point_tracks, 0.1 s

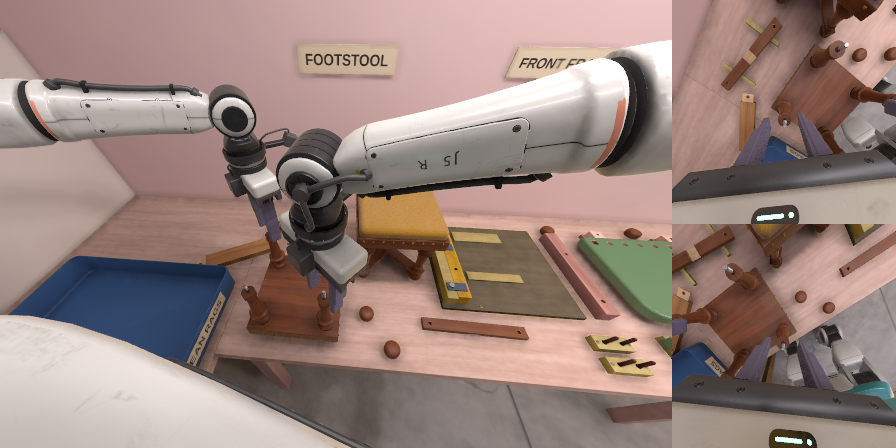R -20 125 408, 0 69 72, 68 53 -51, 51. L -157 9 525, 0 70 72, 62 56 -55, 50. Base. Camera 1312, 0 -70 -72
0: (320.7, 252.0, 0.322)
1: (311.6, 278.9, 0.426)
2: (337.1, 305.4, 0.390)
10: (255.0, 185.2, 0.439)
11: (275.3, 236.0, 0.506)
12: (261.6, 218.7, 0.544)
base: (0.000, 0.000, 0.000)

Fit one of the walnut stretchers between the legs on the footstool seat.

0: (339.6, 239.9, 0.306)
1: (327.5, 270.7, 0.411)
2: (351.0, 298.9, 0.373)
10: (255.2, 167.0, 0.430)
11: (273.6, 222.1, 0.495)
12: (264.0, 203.9, 0.538)
